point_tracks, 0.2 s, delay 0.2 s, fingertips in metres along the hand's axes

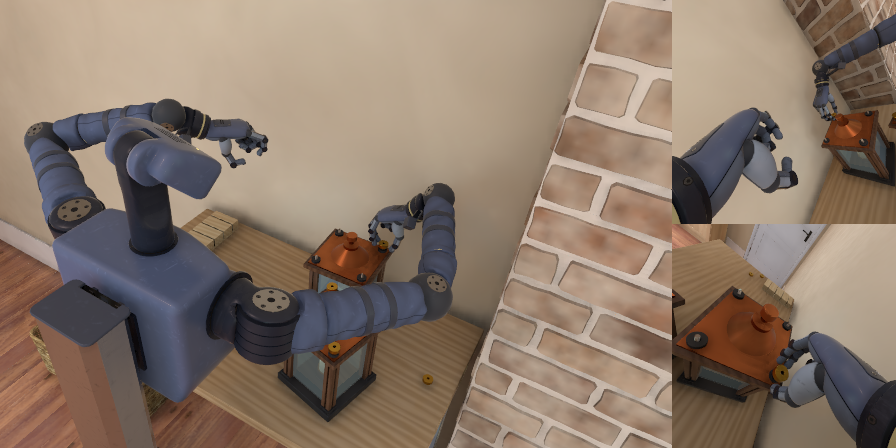R 127 51 1463, -11 77 63, -82 -43 38, 33, tips 15 23 125, 24 71 126, 6 71 125, -10 40 66, -21 39 60. L -201 -155 1352, 40 66 64, -89 46 8, 18, tips 17 -24 106, 17 -70 108, 6 -44 74, -10 -40 66, -21 -39 60. Base. Camera 1994, 7 -79 -61
0: (391.5, 206.6, 1.388)
1: (391.9, 247.0, 1.453)
2: (374.9, 238.1, 1.473)
3 thumb: (0.015, 0.023, 0.125)
4 index: (0.024, 0.071, 0.126)
5 middle: (0.006, 0.071, 0.125)
6 ring: (-0.010, 0.040, 0.066)
7 little: (-0.021, 0.039, 0.060)
10: (226.5, 121.3, 1.275)
11: (245.4, 163.1, 1.353)
12: (259.1, 155.8, 1.350)
13 thumb: (0.017, -0.024, 0.106)
14 index: (0.017, -0.070, 0.108)
15 middle: (0.006, -0.044, 0.074)
16 ring: (-0.010, -0.040, 0.066)
17 little: (-0.021, -0.039, 0.060)
base: (0.000, 0.000, 0.000)

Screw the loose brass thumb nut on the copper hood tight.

0: (391.4, 205.7, 1.390)
1: (392.9, 244.2, 1.462)
2: (373.2, 240.3, 1.464)
10: (226.3, 121.2, 1.275)
11: (245.2, 163.0, 1.354)
12: (258.9, 155.7, 1.351)
13 thumb: (0.017, -0.023, 0.106)
14 index: (0.017, -0.071, 0.108)
15 middle: (0.007, -0.043, 0.074)
17 little: (-0.021, -0.039, 0.059)
